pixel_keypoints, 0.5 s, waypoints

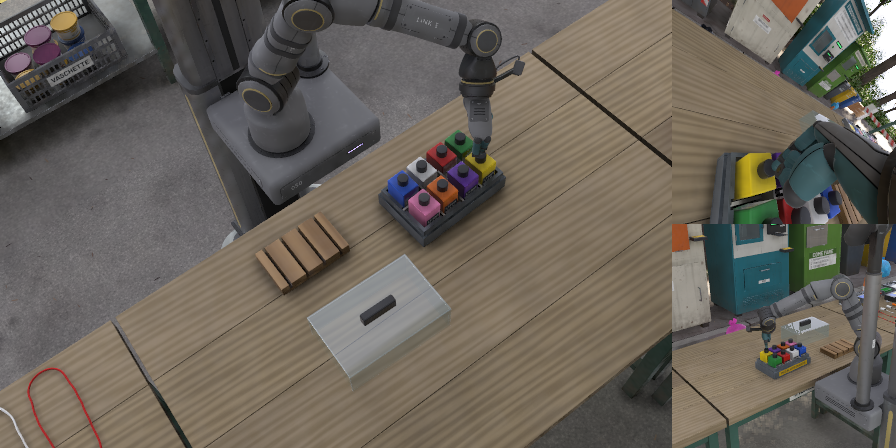R 278 -144 1421, 10 51 85, -9 86 -51, 0, tips 18 37 67, 15 41 105, 5 37 63. Base. Camera 1285, -10 -51 -85

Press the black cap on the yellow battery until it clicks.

R643337515640389514640402514t500500500i500498500m500500500 B500500500
